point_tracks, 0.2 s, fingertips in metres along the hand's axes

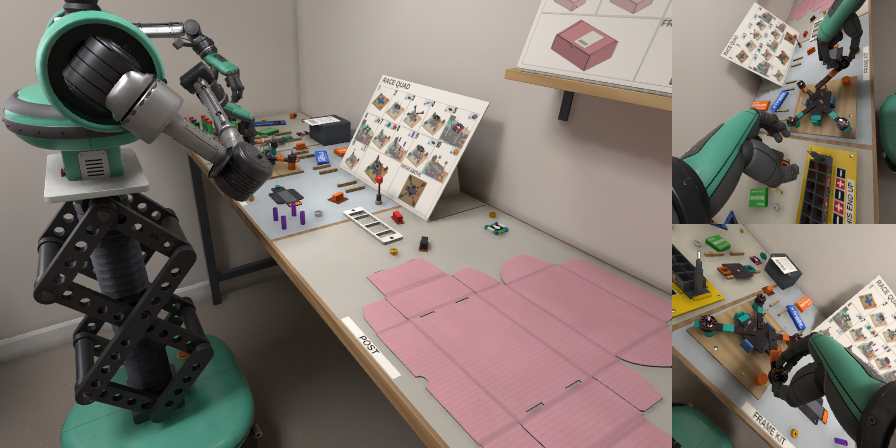R -270 -218 1238, 0 88 47, 73 -32 61, 23, tips 15 27 124, 23 65 126, 6 64 125, -10 43 56, -22 42 51. L -351 -404 1429, 1 88 47, -93 -17 34, 44, tips 15 -17 124, 24 -76 125, 6 -76 125, -10 -40 66, -21 -39 59. Base. Camera 494, -1 -88 -47
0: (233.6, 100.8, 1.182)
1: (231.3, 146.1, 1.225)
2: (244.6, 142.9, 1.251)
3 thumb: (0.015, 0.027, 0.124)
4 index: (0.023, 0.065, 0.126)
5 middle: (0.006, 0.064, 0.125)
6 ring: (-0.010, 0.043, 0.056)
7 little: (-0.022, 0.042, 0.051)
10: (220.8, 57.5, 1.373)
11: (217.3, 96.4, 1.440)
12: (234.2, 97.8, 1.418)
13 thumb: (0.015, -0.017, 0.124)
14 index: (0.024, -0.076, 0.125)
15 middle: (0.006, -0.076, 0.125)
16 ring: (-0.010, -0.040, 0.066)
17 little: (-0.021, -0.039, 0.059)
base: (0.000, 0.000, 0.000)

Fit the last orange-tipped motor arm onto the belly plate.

0: (234.0, 102.6, 1.184)
1: (233.7, 147.2, 1.232)
2: (242.3, 145.1, 1.249)
3 thumb: (0.016, 0.036, 0.122)
4 index: (0.023, 0.060, 0.125)
5 middle: (0.006, 0.061, 0.124)
6 ring: (-0.010, 0.043, 0.055)
7 little: (-0.021, 0.041, 0.051)
15 middle: (0.006, -0.077, 0.125)
17 little: (-0.021, -0.040, 0.060)
